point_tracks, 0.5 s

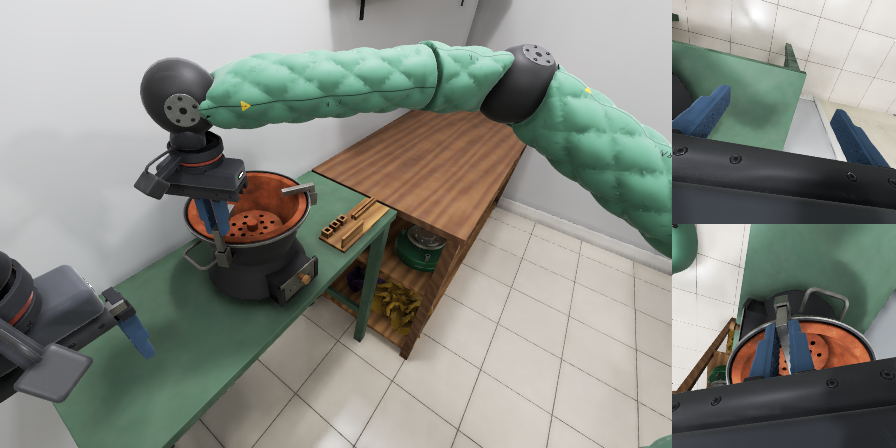R -198 3 504, -6 75 66, -99 -12 5, 12. L -238 157 276, -5 75 66, -60 50 -62, 110. Base. Camera 595, 6 -75 -66
0: (199.5, 161.4, 0.426)
1: (225.8, 226.1, 0.504)
2: (207.5, 223.8, 0.505)
10: (-18.1, 325.0, 0.197)
11: (-18.9, 465.6, 0.235)
12: (146.0, 341.5, 0.316)
base: (0.000, 0.000, 0.000)

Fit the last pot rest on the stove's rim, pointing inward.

0: (201.7, 168.1, 0.432)
1: (224.0, 230.3, 0.511)
2: (212.6, 228.9, 0.512)
10: (-18.2, 325.2, 0.197)
11: (-19.1, 465.8, 0.235)
12: (146.0, 341.6, 0.316)
